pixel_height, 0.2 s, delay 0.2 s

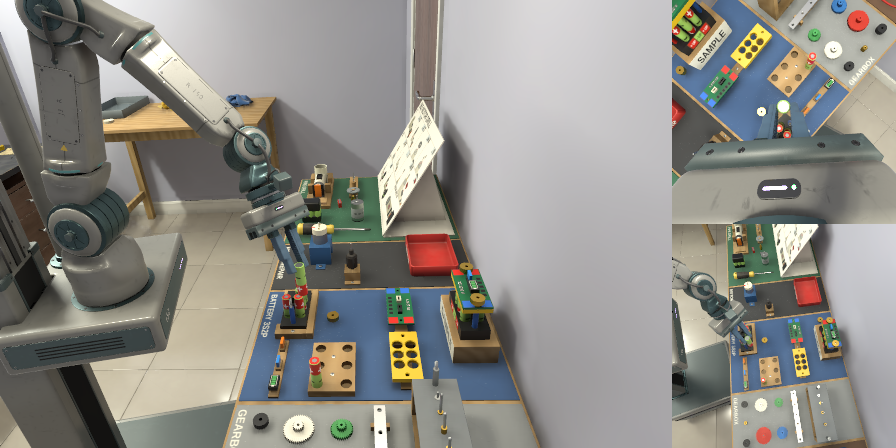R -102 452 689, 33 87 -37, -74 0 -67, 17. Base. Camera 623, -3 48 88, 100 6 0

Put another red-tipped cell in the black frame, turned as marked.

R281254151501500501496 B500500500
